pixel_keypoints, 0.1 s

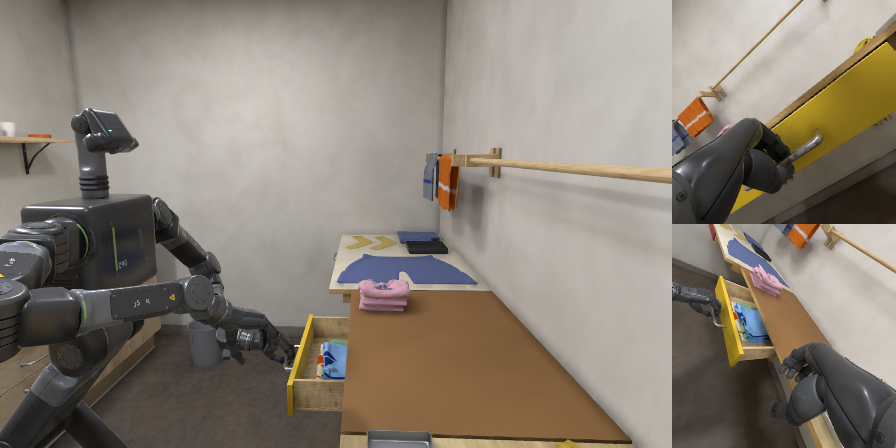R -186 286 897, 14 95 29, 73 -30 62, 43, tips 15 18 125, 21 76 125, 3 75 126, -13 76 122, -27 78 110. L -152 446 1323, 71 70 8, -70 69 18, 0, tips 15 -37 123, 21 -50 124, 5 -51 124, -12 -54 121, -28 -54 109. Base. Camera 1390, -1 -98 -18

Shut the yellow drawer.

R405618500405699502427680498t500500500i500500500m500499500r500499500l500500500 L435663499459702499463696499t501485494i500506497m500502498r500500500l501501500 B500500500
